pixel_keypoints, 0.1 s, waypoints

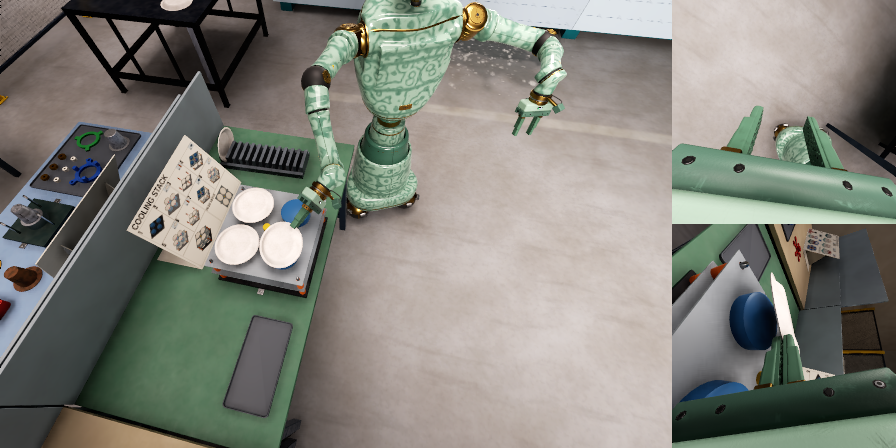R -133 3 1025, -59 81 -3, -25 -22 -94, 1. L 722 -357 1224, -3 70 72, -98 10 -14, 50. Base. Camera 1127, -2 -49 -87

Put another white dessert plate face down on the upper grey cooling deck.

R480457503460501497458500506 L699316500676362500692360500 B500500500
